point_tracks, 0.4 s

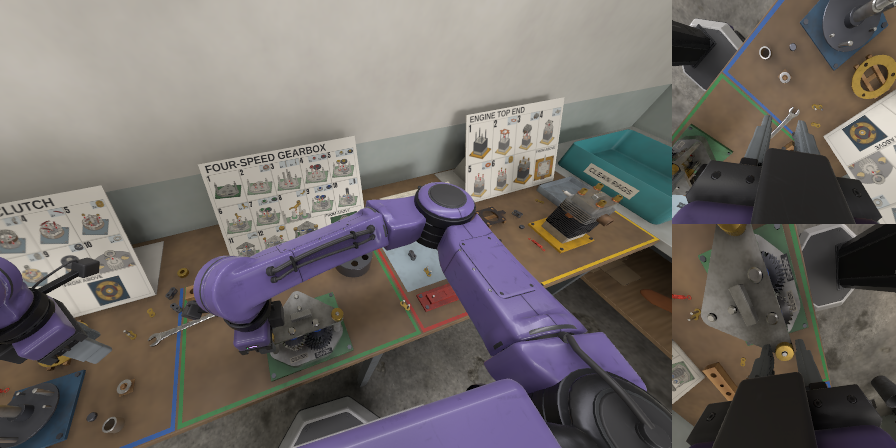R -135 220 484, 0 66 75, 19 74 -65, 33. L -428 214 436, 0 66 75, -82 -43 37, 34. Base. Camera 631, 0 -66 -75
0: (250.0, 311.5, 0.394)
1: (266.0, 322.2, 0.501)
2: (266.3, 350.0, 0.467)
10: (28.1, 319.7, 0.346)
11: (84.8, 335.4, 0.446)
12: (98.9, 354.2, 0.426)
base: (0.000, 0.000, 0.000)

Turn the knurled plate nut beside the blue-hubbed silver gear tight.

0: (251.0, 311.6, 0.394)
1: (270.6, 331.8, 0.489)
2: (262.4, 339.9, 0.479)
10: (28.0, 319.8, 0.346)
11: (84.7, 335.5, 0.446)
12: (98.7, 354.3, 0.426)
